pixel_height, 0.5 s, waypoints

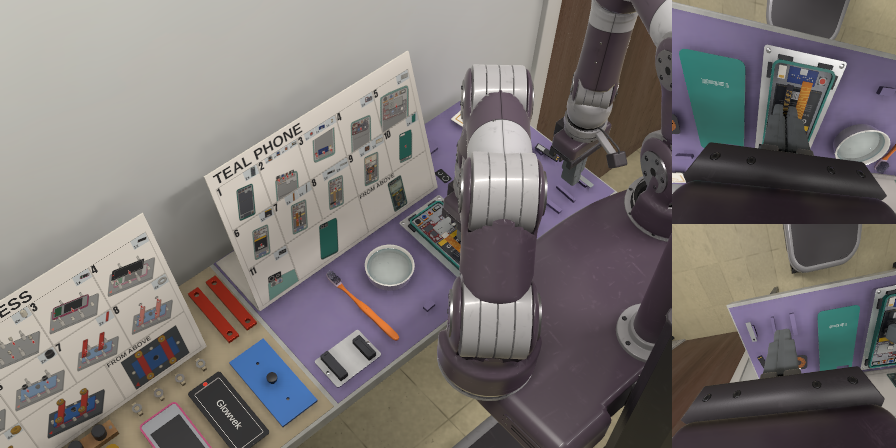R 367 1311 1048, 0 100 -1, -78 -1 -63, 0. L 179 1363 963, -1 100 0, -77 0 -63, 7. Base. Camera 1401, -3 81 59, 100 4 0

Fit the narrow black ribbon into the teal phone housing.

R570174090500500500501 L466234035501500499499 B500500500
